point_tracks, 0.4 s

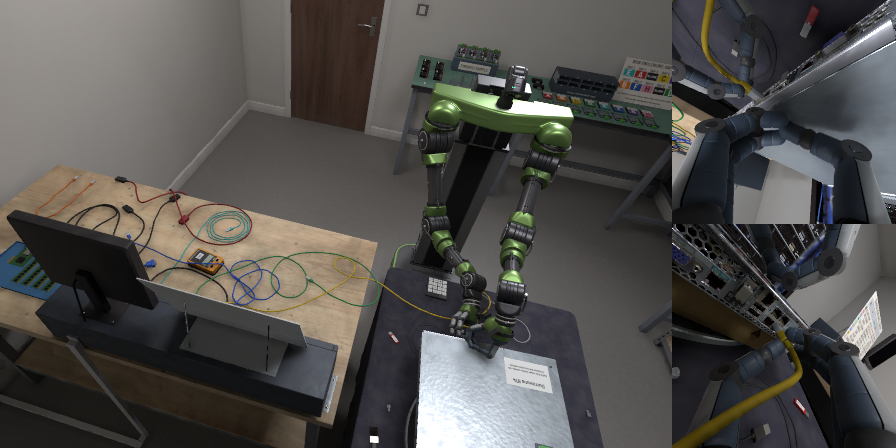R 428 393 1368, -58 48 -66, -40 -87 -28, 3, tips 0 -7 142, 12 10 145, -12 16 147. L 452 412 1297, -55 64 53, 45 76 -46, 0, tips 0 4 128, 12 -5 128, -12 -5 130. Base. Camera 2107, 8 -70 -70
0: (468.5, 313.2, 1.447)
1: (457.6, 337.3, 1.371)
2: (455.5, 332.3, 1.365)
3: (0.000, -0.007, 0.142)
4: (0.012, 0.010, 0.145)
5: (-0.012, 0.016, 0.147)
10: (498.4, 328.3, 1.233)
11: (472.4, 349.1, 1.292)
12: (468.7, 343.6, 1.302)
13: (0.000, 0.004, 0.128)
14: (0.012, -0.005, 0.128)
15: (-0.012, -0.005, 0.130)
base: (0.000, 0.000, 0.000)

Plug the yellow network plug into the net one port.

0: (466.6, 307.8, 1.440)
1: (456.7, 334.9, 1.373)
2: (455.0, 331.1, 1.364)
3: (0.000, 0.007, 0.135)
4: (0.012, -0.010, 0.137)
10: (497.8, 329.6, 1.238)
11: (471.9, 350.1, 1.297)
12: (468.3, 344.6, 1.307)
13: (0.000, 0.003, 0.128)
14: (0.012, -0.004, 0.130)
15: (-0.012, -0.004, 0.130)
